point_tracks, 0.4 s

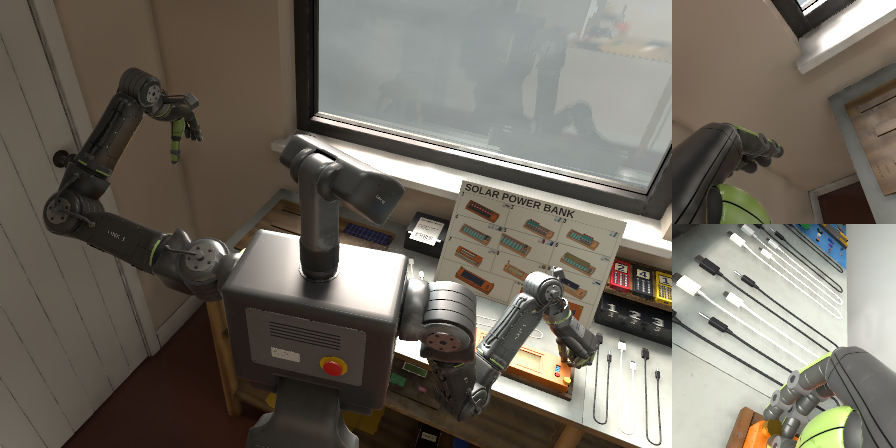R 554 321 1167, 1 79 61, 86 31 -41, 3, tips 13 38 124, 25 59 126, 6 52 124, -10 43 56, -22 42 51. L -370 -189 1216, -2 79 62, -24 59 -77, 96, tips 15 12 123, 21 -106 124, 4 -106 125, -13 -107 122, -28 -104 102. Base. Camera 1006, 3 -79 -62
0: (583.6, 324.6, 1.094)
1: (563.4, 356.4, 1.171)
2: (573.4, 360.5, 1.162)
3: (0.013, 0.038, 0.124)
4: (0.025, 0.059, 0.126)
5: (0.006, 0.052, 0.124)
6: (-0.010, 0.043, 0.056)
7: (-0.022, 0.042, 0.051)
10: (177.0, 100.8, 1.142)
11: (174.0, 158.0, 1.172)
12: (196.1, 135.7, 1.261)
13: (0.015, 0.012, 0.123)
14: (0.021, -0.106, 0.124)
15: (0.004, -0.106, 0.125)
16: (-0.013, -0.107, 0.122)
17: (-0.028, -0.104, 0.102)
base: (0.000, 0.000, 0.000)

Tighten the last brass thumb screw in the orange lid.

0: (584.3, 323.8, 1.094)
1: (564.4, 355.6, 1.172)
2: (573.1, 359.8, 1.162)
3: (0.026, 0.060, 0.114)
4: (0.020, 0.038, 0.117)
5: (0.006, 0.050, 0.122)
6: (-0.011, 0.043, 0.055)
7: (-0.021, 0.042, 0.051)
10: (176.9, 100.7, 1.141)
11: (173.8, 157.9, 1.171)
12: (196.0, 135.6, 1.260)
